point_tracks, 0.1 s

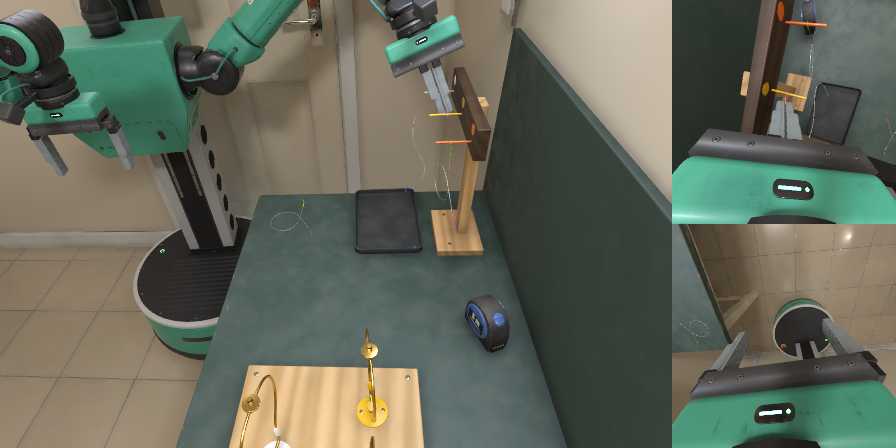R -425 -104 730, 8 75 66, -100 8 2, 110. L 175 -191 674, 41 86 29, -90 33 29, 1. Camera 575, -8 -75 -66
0: (58.0, 99.1, 0.650)
1: (129.7, 160.4, 0.728)
2: (56.8, 166.9, 0.731)
10: (416.9, 31.3, 0.638)
11: (436.5, 107.9, 0.677)
12: (449.0, 102.7, 0.671)

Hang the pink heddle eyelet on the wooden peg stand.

0: (58.2, 98.9, 0.651)
1: (129.9, 160.2, 0.728)
2: (57.0, 166.7, 0.731)
10: (410.4, 34.8, 0.639)
11: (435.7, 109.0, 0.678)
12: (450.3, 101.4, 0.670)
